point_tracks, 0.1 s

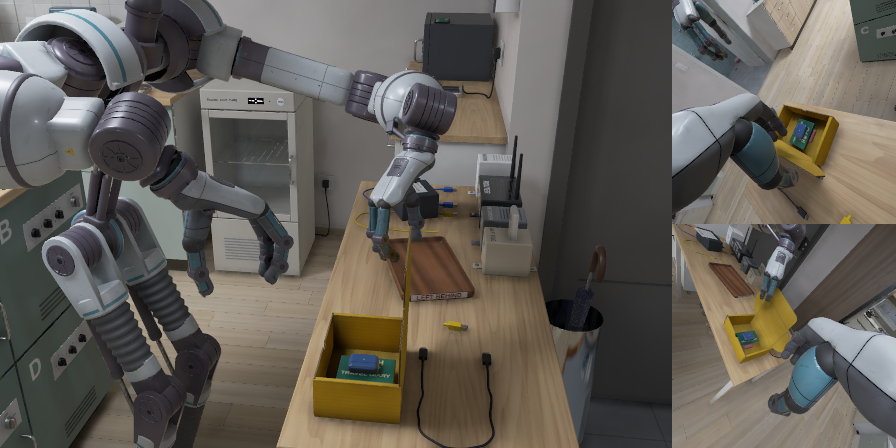R -139 71 981, 6 94 35, 88 -21 42, 70, tips 22 13 153, 30 103 155, 6 103 155. L 123 33 1310, 20 91 37, 68 -40 61, 63, tips 21 -16 153, 30 -100 155, 6 -100 154. Base. Camera 820, 0 -91 -42
0: (225.8, 192.5, 0.939)
1: (205.0, 281.7, 0.962)
2: (265.5, 266.0, 1.000)
3: (0.022, 0.013, 0.153)
4: (0.030, 0.103, 0.155)
5: (0.006, 0.103, 0.155)
10: (389.3, 181.3, 1.265)
11: (414.0, 231.6, 1.335)
12: (386.3, 250.2, 1.284)
13: (0.021, -0.016, 0.153)
14: (0.030, -0.100, 0.155)
15: (0.006, -0.100, 0.154)
base: (0.000, 0.000, 0.000)

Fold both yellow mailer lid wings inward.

0: (252.8, 199.8, 0.959)
1: (240.7, 288.6, 0.976)
2: (284.9, 270.1, 1.024)
3: (0.022, 0.019, 0.153)
4: (0.030, 0.100, 0.155)
5: (0.006, 0.100, 0.154)
10: (390.3, 181.4, 1.267)
11: (415.5, 231.3, 1.337)
12: (387.4, 250.1, 1.286)
15: (0.006, -0.101, 0.155)
